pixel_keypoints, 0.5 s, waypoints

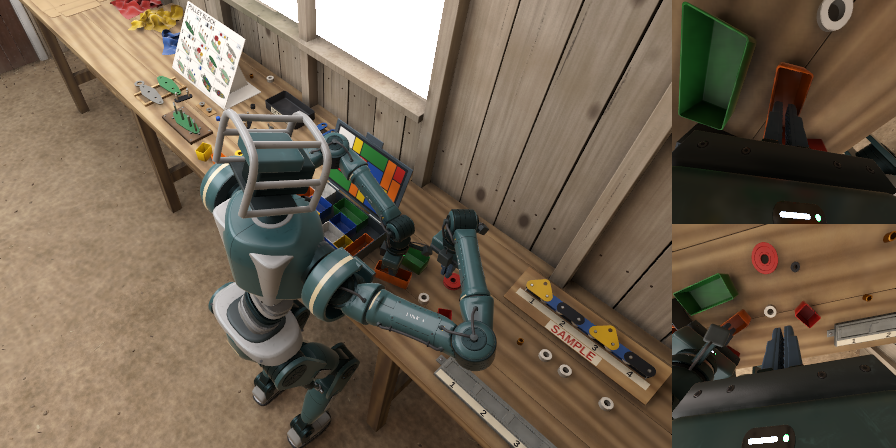R 299 129 1318, 0 64 77, 69 56 -47, 4. L 173 145 1484, -1 64 77, -44 69 -57, 6. Base. Camera 1274, 1 -64 -77

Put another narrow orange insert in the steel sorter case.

R617529500605565501613575498 L560529491554571489558558494 B500500500
